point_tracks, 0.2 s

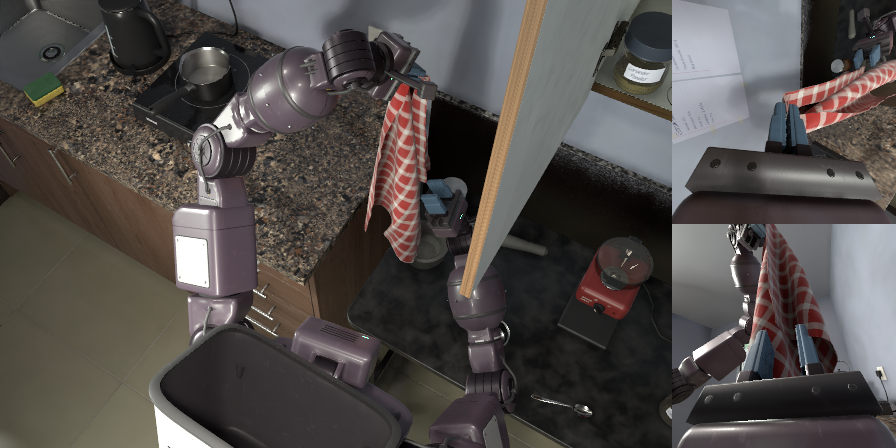R 210 -69 1493, -50 -60 -62, 37 -80 48, 30. L 129 -259 1177, 63 -7 77, -48 75 45, 3. Camera 2383, -5 -53 -85
0: (455.0, 224.7, 1.567)
1: (429.4, 200.1, 1.481)
2: (436.5, 182.0, 1.505)
10: (369.0, 62.2, 1.085)
11: (407.6, 75.7, 1.183)
12: (414.6, 64.3, 1.172)

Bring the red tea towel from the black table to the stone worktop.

0: (450.7, 224.2, 1.553)
1: (424.6, 199.3, 1.467)
2: (431.9, 181.0, 1.491)
10: (368.9, 62.3, 1.084)
11: (408.0, 75.1, 1.182)
12: (414.2, 65.0, 1.172)
